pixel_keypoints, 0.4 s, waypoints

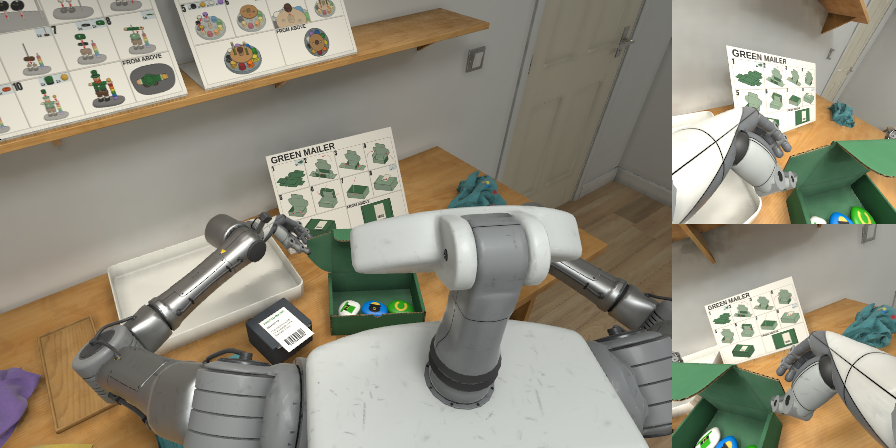R 263 37 1208, -75 56 35, -4 -58 81, 30, tips 15 27 134, 25 74 135, 6 73 135, -11 74 132. L -77 50 1199, 78 49 39, 5 58 -82, 30, tips 15 -27 134, 24 -74 135, 7 -74 135, -11 -75 131. Base. Camera 1780, -2 -78 -62

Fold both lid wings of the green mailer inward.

R640481501603528503598513498t500500500i500500500m500500500 L430493501t500500500i501500501m500500500r500499499
